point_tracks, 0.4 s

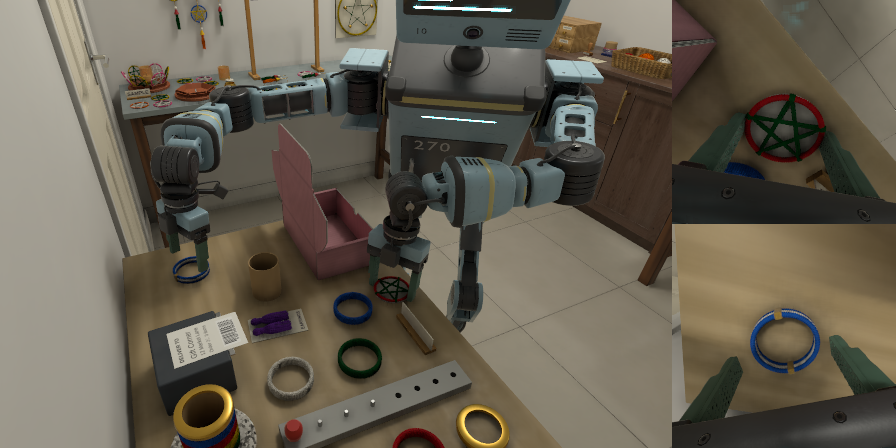R -313 68 938, -6 86 51, 77 36 -52, 89. L 115 128 904, -6 86 50, 84 31 -44, 76. Base. Camera 626, 0 -83 -56
0: (180.6, 205.2, 0.877)
1: (172.4, 245.1, 0.966)
2: (203.3, 265.4, 0.909)
10: (398.7, 235.7, 0.844)
11: (412.6, 294.4, 0.883)
12: (370.7, 277.0, 0.925)
base: (0.000, 0.000, 0.000)

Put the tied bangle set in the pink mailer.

0: (180.7, 208.2, 0.879)
1: (172.8, 247.8, 0.969)
2: (203.6, 268.1, 0.912)
10: (398.6, 235.8, 0.844)
11: (411.5, 294.0, 0.884)
12: (371.6, 277.4, 0.924)
